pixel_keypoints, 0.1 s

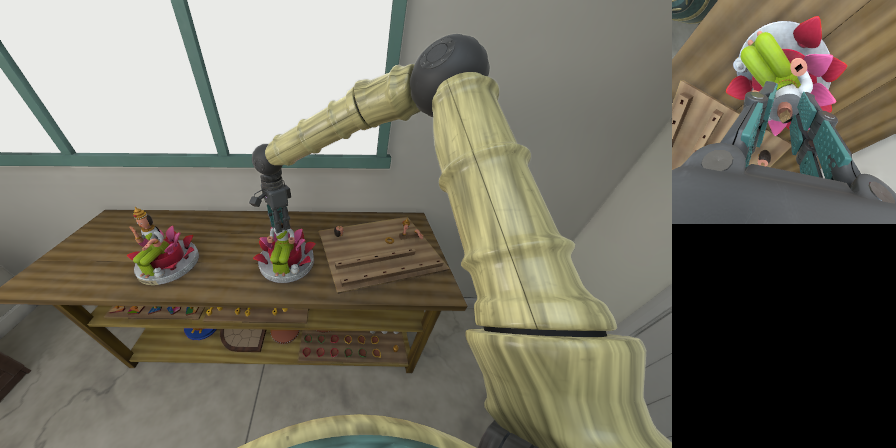R -192 -2 835, 1 79 62, -56 -51 65, 28. Base. Head -19 38. Camera 702, 0 -79 -61

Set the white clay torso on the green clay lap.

R438449493446501489440489497 B500500500
